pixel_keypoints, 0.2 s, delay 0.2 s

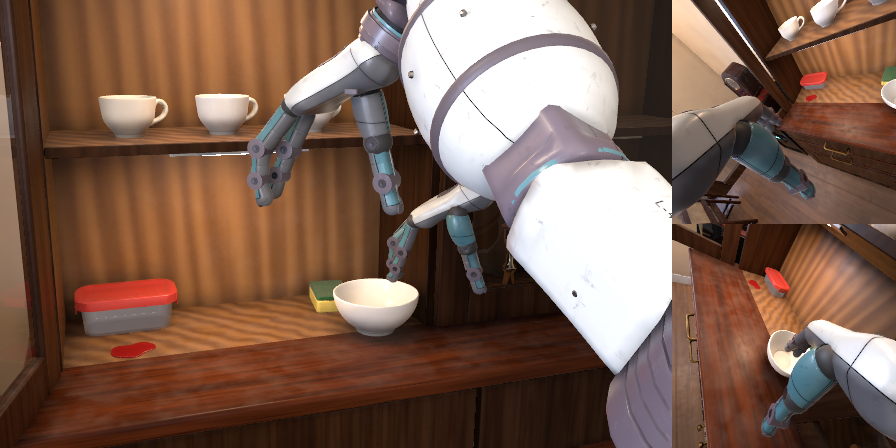R 163 87 1181, -1 97 24, -90 -11 42, 119, tips 21 -14 152, 30 130 154, 6 130 155. L -5 -32 782, -1 97 24, 90 11 -42, 119, tips 38 5 155, 30 -136 151, 6 -133 154. Camera 1418, 1 -97 -24

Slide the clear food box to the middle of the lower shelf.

R601471500 L496285500518457523472450479t536368437i507459469m501444473
